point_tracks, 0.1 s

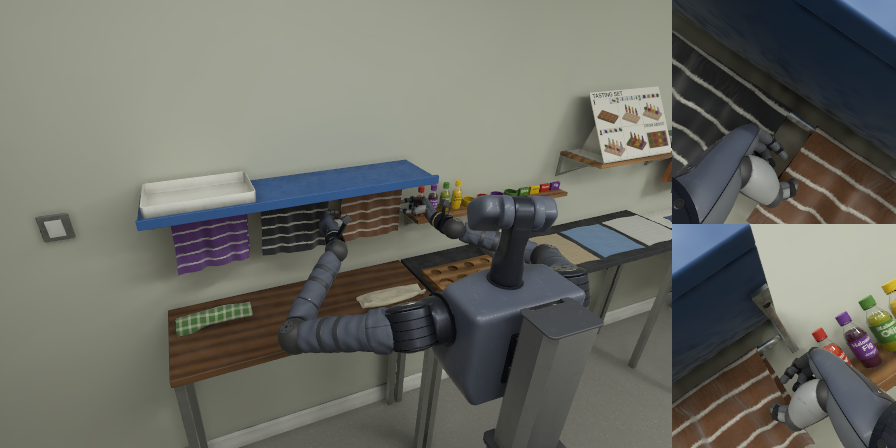R 253 -68 1562, -93 -1 36, 27 -69 67, 17, tips 15 24 125, 15 70 126, 6 43 74, -10 40 66, -21 39 59. L 18 -30 1488, 49 -26 83, 81 50 -32, 17, tips 15 -24 124, 16 -70 126, 6 -43 74, -10 -40 66, -21 -39 59. Base. Camera 1816, -1 -89 -45
0: (434.0, 204.7, 1.518)
1: (401.0, 208.2, 1.549)
2: (402.5, 201.7, 1.574)
3: (0.015, 0.024, 0.125)
4: (0.015, 0.070, 0.126)
5: (0.006, 0.043, 0.074)
6: (-0.010, 0.040, 0.066)
7: (-0.021, 0.039, 0.059)
10: (322.8, 223.5, 1.388)
11: (344.1, 217.4, 1.482)
12: (335.7, 212.3, 1.494)
13: (0.015, -0.024, 0.124)
14: (0.016, -0.070, 0.126)
15: (0.006, -0.043, 0.074)
16: (-0.010, -0.040, 0.066)
17: (-0.021, -0.039, 0.059)
base: (0.000, 0.000, 0.000)

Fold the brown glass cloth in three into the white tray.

0: (432.9, 204.6, 1.517)
1: (399.9, 208.1, 1.548)
2: (401.5, 201.5, 1.574)
5: (0.006, 0.044, 0.074)
7: (-0.021, 0.040, 0.059)
10: (323.9, 222.9, 1.390)
11: (345.1, 216.8, 1.484)
12: (336.7, 211.7, 1.496)
13: (0.015, -0.024, 0.125)
14: (0.015, -0.069, 0.126)
16: (-0.010, -0.040, 0.065)
17: (-0.022, -0.039, 0.060)
